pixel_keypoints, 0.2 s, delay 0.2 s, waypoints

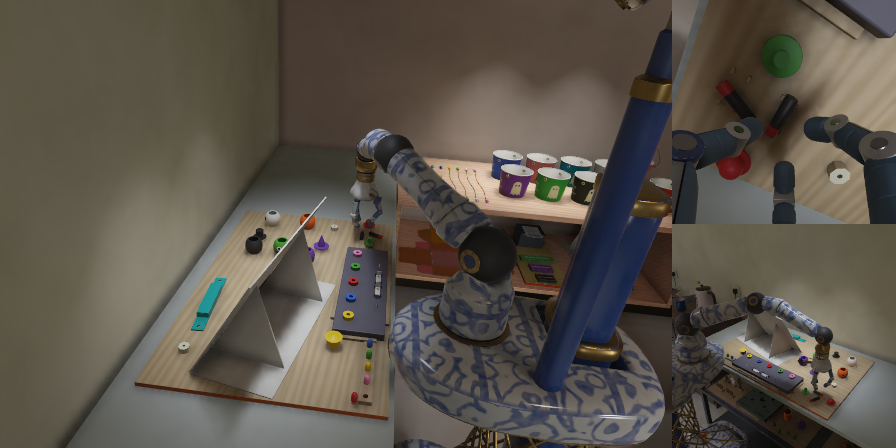R 87 -9 1551, -5 89 46, -99 -10 8, 37, tips 0 -27 147, 23 13 147, -23 13 147. Base. Camera 787, 6 -88 -47

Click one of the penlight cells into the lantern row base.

R527460511530510511516507510t500501500i499500500m501500500 B500501500
